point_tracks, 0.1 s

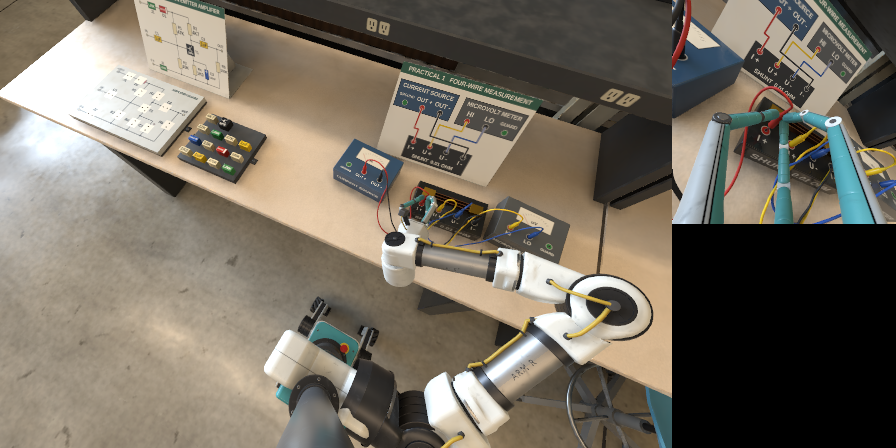R 290 -78 841, 46 -65 61, 89 35 -30, 4, tips 0 -15 199, 3 3 198, -6 3 199. Base. Camera 849, 0 -36 -93
0: (415.9, 222.7, 0.768)
1: (422.3, 197.2, 0.845)
2: (429.8, 199.6, 0.838)
3: (0.000, -0.015, 0.199)
4: (0.003, 0.003, 0.198)
5: (-0.006, 0.003, 0.199)
base: (0.000, 0.000, 0.000)

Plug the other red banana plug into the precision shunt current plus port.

0: (415.4, 223.3, 0.774)
1: (421.7, 197.9, 0.851)
2: (429.5, 200.5, 0.844)
3: (0.000, -0.001, 0.194)
4: (-0.011, -0.006, 0.192)
5: (0.010, -0.009, 0.191)
